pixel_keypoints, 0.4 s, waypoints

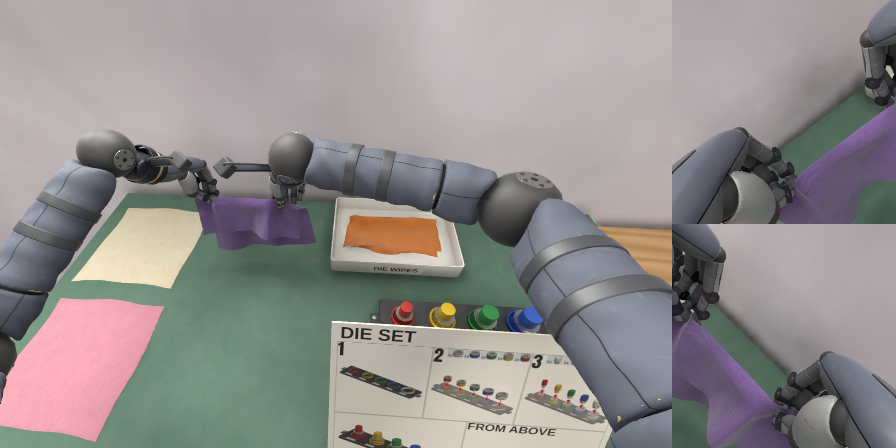R -120 -45 652, -10 66 74, -21 -74 64, 0, tips 15 45 122, 23 55 126, 4 52 124, -13 49 122, -27 50 109. L -281 -52 657, 14 67 73, -20 74 -64, 0, tips 16 -48 121, 25 -57 126, 3 -54 124, -11 -47 120, -27 -52 110. Base. Head 0 48. Camera 662, 0 -67 -74

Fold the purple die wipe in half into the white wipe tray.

R447388466t504531481i496479490m501490495r500501500l499500500 L345381470372458474376448474t504472482i494523489m501508496r500499500l500500500
